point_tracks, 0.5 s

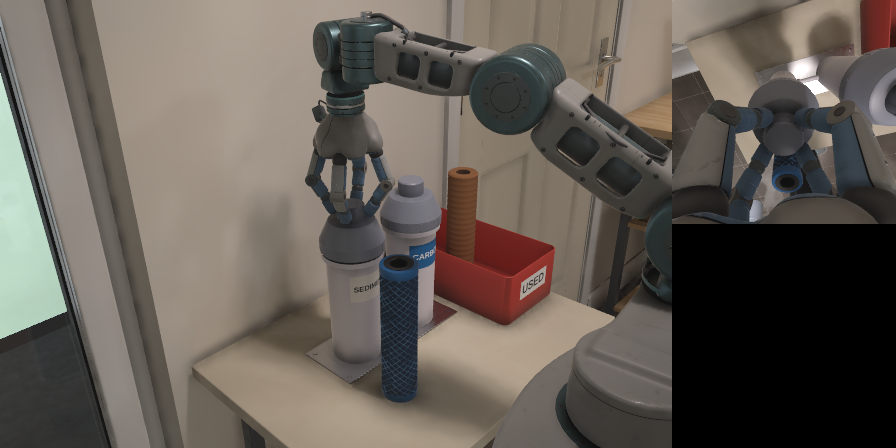R 24 -30 1033, 6 90 43, 95 8 -29, 42, tips 0 -30 157, 30 0 157, 0 30 157, -31 0 157. Camera 716, -5 -90 -43
0: (346.3, 134.8, 0.982)
1: (332.0, 203.3, 1.042)
2: (367.8, 206.0, 1.025)
3: (0.000, -0.030, 0.157)
4: (0.030, 0.000, 0.157)
5: (0.000, 0.030, 0.157)
6: (-0.031, 0.000, 0.157)

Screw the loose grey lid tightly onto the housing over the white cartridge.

0: (346.2, 135.0, 0.982)
1: (327.8, 203.3, 1.045)
2: (372.3, 206.5, 1.023)
3: (0.000, -0.037, 0.157)
4: (0.037, 0.000, 0.157)
5: (0.000, 0.037, 0.157)
6: (-0.037, 0.000, 0.157)
